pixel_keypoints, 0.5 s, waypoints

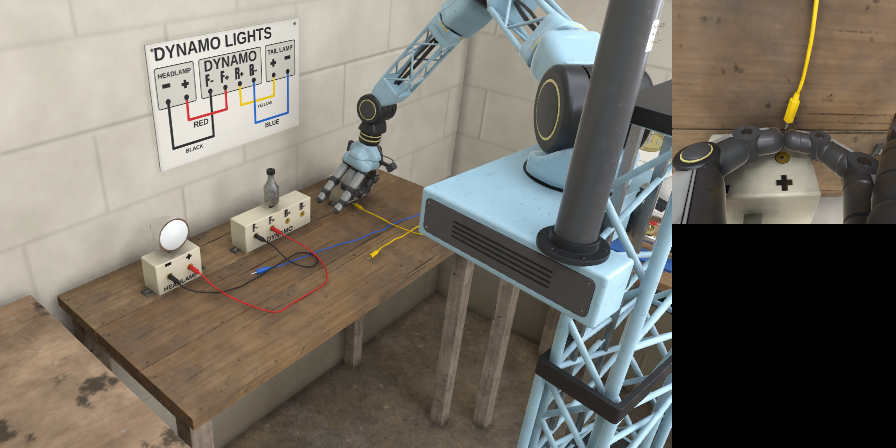R 59 -81 1775, -18 84 52, -67 28 -69, 0, tips 0 -12 158, 30 120 161, 0 8 160, -30 125 157. Base. Camera 1692, 3 -87 -50

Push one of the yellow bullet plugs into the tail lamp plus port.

R525401504t500502499i500498502m500496498r500491508 B500500500
